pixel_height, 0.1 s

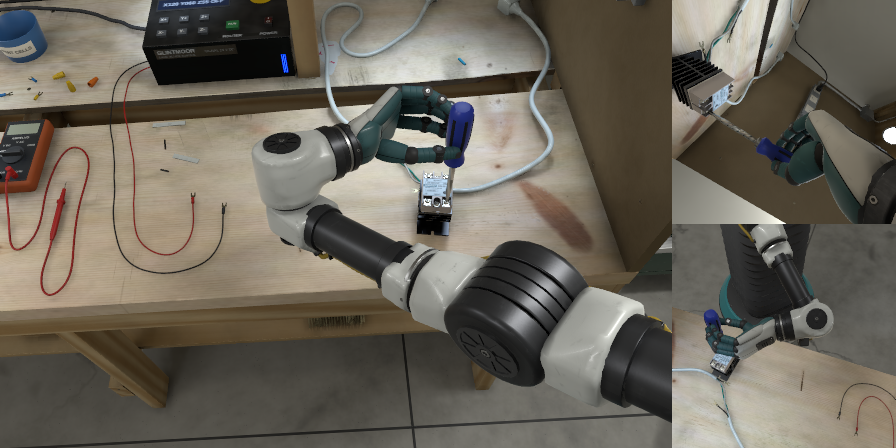R 115 565 477, 98 14 -14, 13 8 99, 20, tips 15 27 125, 21 62 126, 4 63 125, -12 62 122, -26 57 108. Camera 770, -5 85 53, 100 6 0

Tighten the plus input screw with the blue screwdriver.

R450135213500498500485t501524492i499488496m500495499r500497499l500499500
